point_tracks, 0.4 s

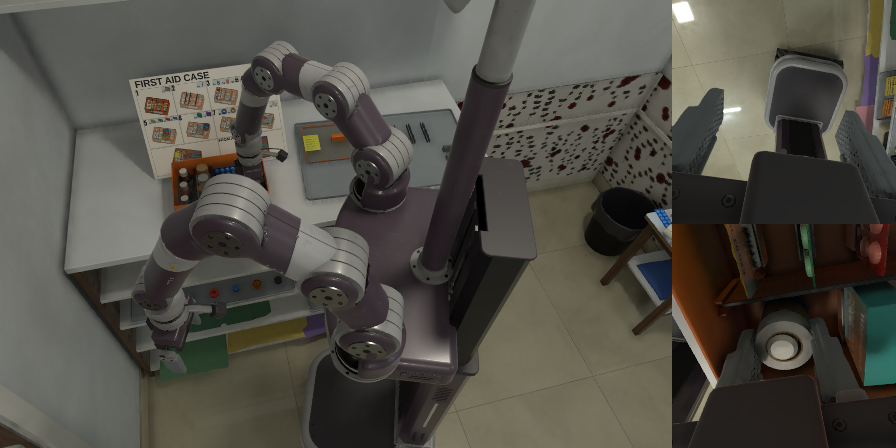R -235 -99 1467, -1 64 76, -23 -75 63, 42. L -303 240 1010, -2 61 79, 11 -79 61, 94. Base. Camera 1168, 2 -61 -80
0: (249.8, 158.5, 1.375)
1: (256.1, 196.6, 1.447)
2: (253.3, 181.6, 1.486)
10: (170.5, 314.7, 0.915)
11: (192.8, 316.7, 1.045)
12: (176.3, 369.5, 0.976)
base: (0.000, 0.000, 0.000)

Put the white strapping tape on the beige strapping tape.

0: (249.9, 158.3, 1.376)
1: (256.3, 198.4, 1.443)
2: (252.9, 180.1, 1.491)
10: (170.5, 314.6, 0.915)
11: (192.7, 316.6, 1.045)
12: (176.3, 369.4, 0.976)
